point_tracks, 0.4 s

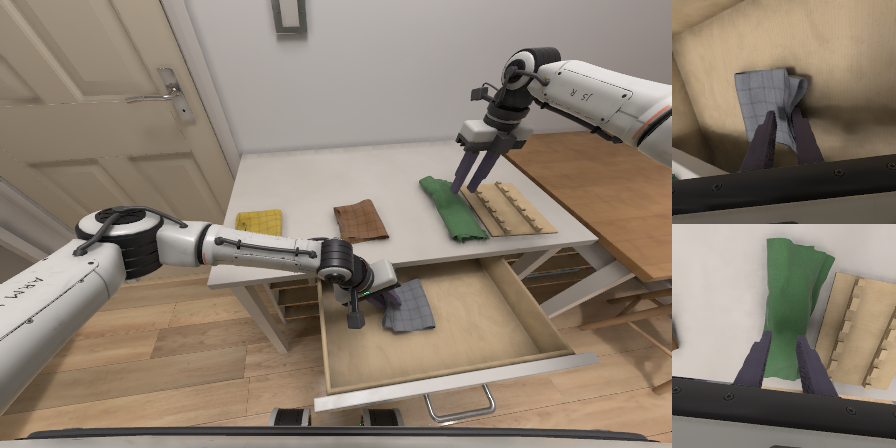R 332 -95 581, -1 66 75, 99 -7 8, 36. L 137 195 558, 53 51 67, -84 44 33, 22. Base. Head 0 48. Camera 1258, 0 -67 -74
0: (486.9, 143.3, 0.492)
1: (452.6, 187.0, 0.579)
2: (473.0, 185.7, 0.584)
10: (369.0, 285.7, 0.477)
11: (382.2, 304.1, 0.565)
12: (397.7, 298.5, 0.551)
base: (0.000, 0.000, 0.000)
head: (0.002, 0.839)

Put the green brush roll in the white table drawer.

0: (485.7, 143.9, 0.494)
1: (443.1, 188.3, 0.579)
2: (481.5, 185.2, 0.588)
10: (363.9, 285.1, 0.468)
11: (374.6, 304.6, 0.558)
12: (390.6, 299.4, 0.546)
